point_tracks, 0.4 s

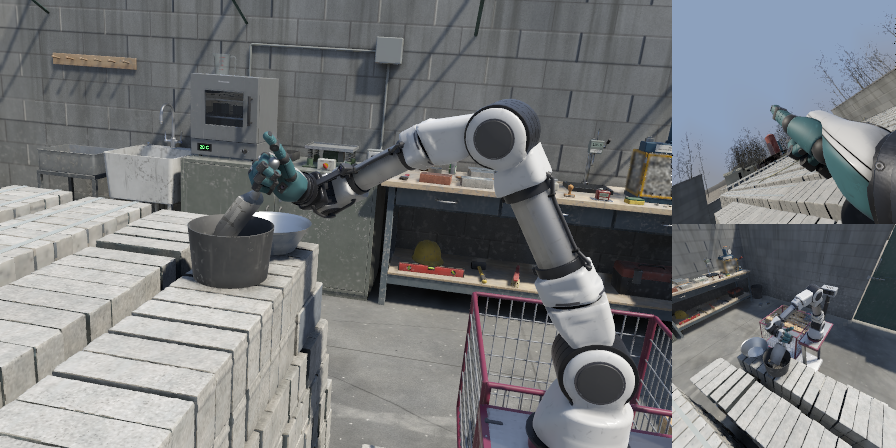R -119 -67 897, -11 36 -93, -77 -63 -15, 0, tips 69 93 80, 22 41 63, 6 39 54, -12 41 47. Camera 1481, 7 -96 -26
0: (278.5, 164.0, 1.009)
1: (268.0, 186.3, 0.899)
2: (258.5, 178.6, 0.896)
3: (0.069, 0.093, 0.080)
4: (0.022, 0.041, 0.063)
5: (0.006, 0.039, 0.054)
6: (-0.012, 0.041, 0.047)

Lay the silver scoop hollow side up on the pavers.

0: (292.4, 154.1, 0.993)
1: (281.0, 179.9, 0.887)
2: (272.9, 170.7, 0.883)
3: (0.064, 0.096, 0.079)
4: (0.022, 0.043, 0.060)
5: (0.005, 0.043, 0.054)
6: (-0.012, 0.043, 0.047)
